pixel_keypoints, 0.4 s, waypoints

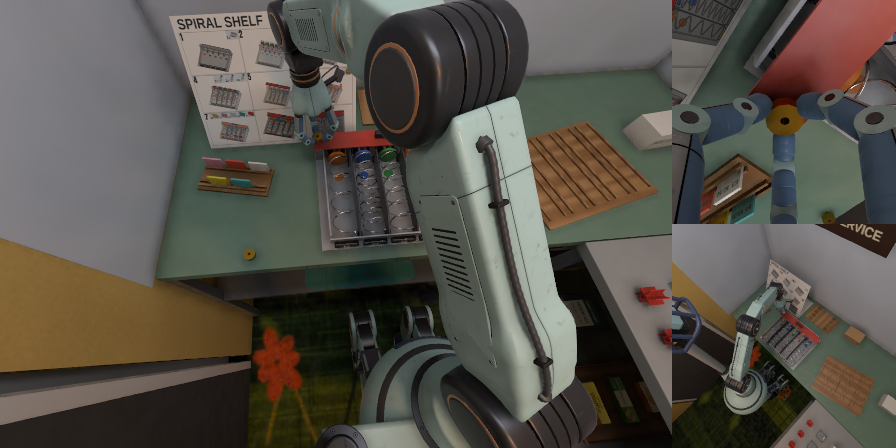R -48 -225 672, 9 48 87, 24 84 -49, 22, tips 0 -18 146, 16 10 146, -17 10 146. Base. Camera 602, 0 -43 -90

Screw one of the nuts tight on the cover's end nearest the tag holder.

R473304506481363499480374509t500510495i486492493m514492492 B500500500
